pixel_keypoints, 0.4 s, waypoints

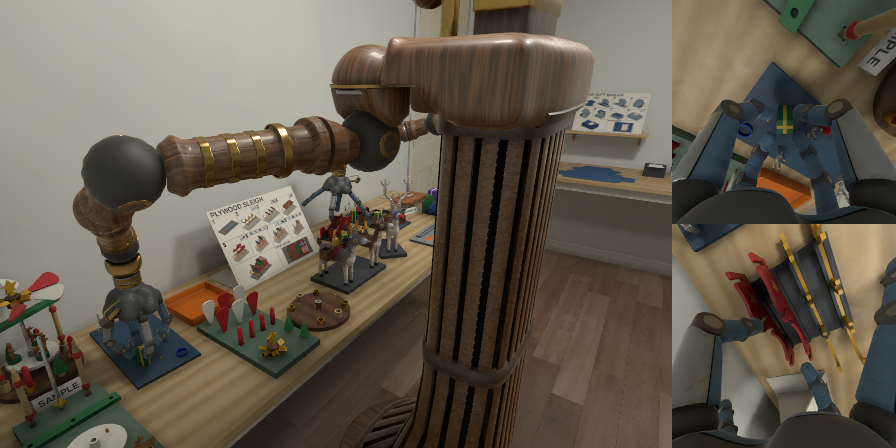R -6 -50 1812, -9 90 42, -21 40 -89, 86, tips 0 -53 179, 146 0 157, 0 52 179, -146 0 157. L -493 312 1025, 2 94 35, -74 25 -63, 44, tips 0 31 179, 32 0 179, 0 -32 179, -32 0 179. Base. Camera 711, -2 -93 -35

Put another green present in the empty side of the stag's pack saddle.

R500445500500475503495490497i500500500m500500500r500500500 L298620500295688502318673497t500496500i497500500m500502500r503500500 B500500500
